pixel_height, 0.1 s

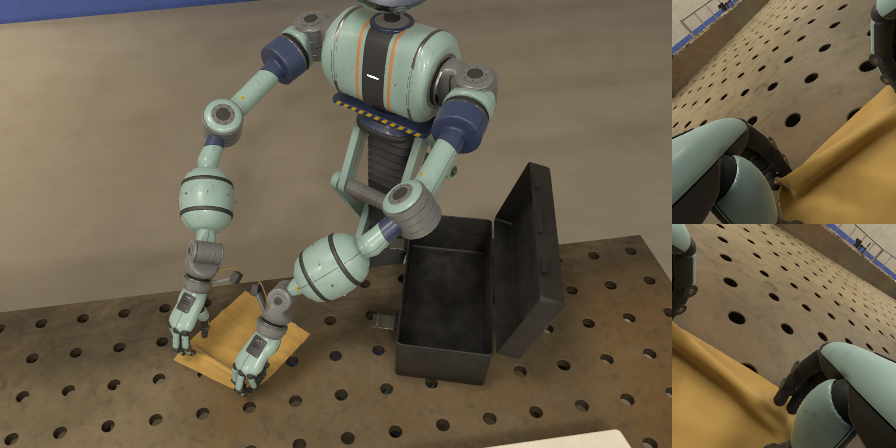R -365 1187 818, 0 100 -2, -51 -2 -86, 37, tips 15 21 125, 24 73 125, 6 73 125, -10 40 66. L -223 1191 721, -1 100 -1, 62 1 79, 37, tips 15 -21 124, 24 -73 125, 7 -73 125, -10 -40 66. Camera 1212, -3 71 71, 100 4 0

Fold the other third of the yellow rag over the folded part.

R194337041500500500500t500500500i500500500m500500500r500500499 L252373038500500500501t500500500m500500500r500500500
